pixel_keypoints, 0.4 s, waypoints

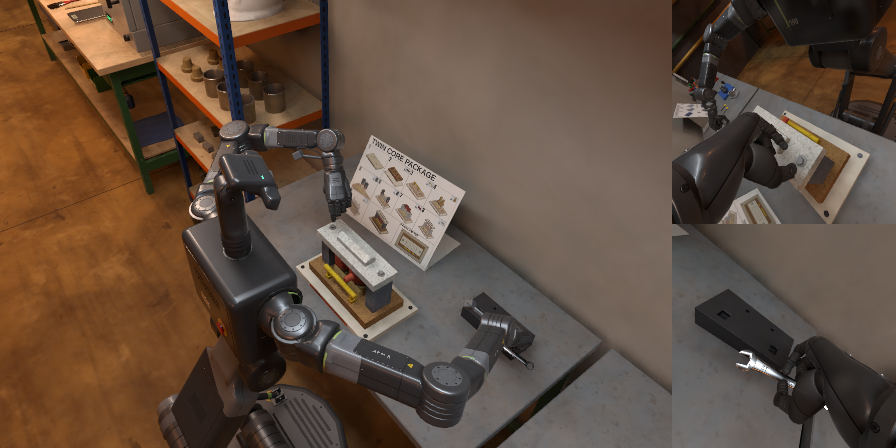R 460 339 1451, 0 72 69, 80 -41 43, 1, tips 17 34 107, 19 56 107, 6 45 63, -10 43 56, -22 42 51. L -11 -30 1606, 1 72 69, -17 -68 71, 13, tips 15 -27 125, 15 -67 126, 6 -44 74, -10 -40 66, -21 -39 59. Base. Camera 2185, 0 -72 -69

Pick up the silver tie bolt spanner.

R693622527682663527685660524t501506496i500496498m500500500r500500500l501500500 L495438500495478500496489500t500501500i499500500m500500500r500500501l500500501 B500500500
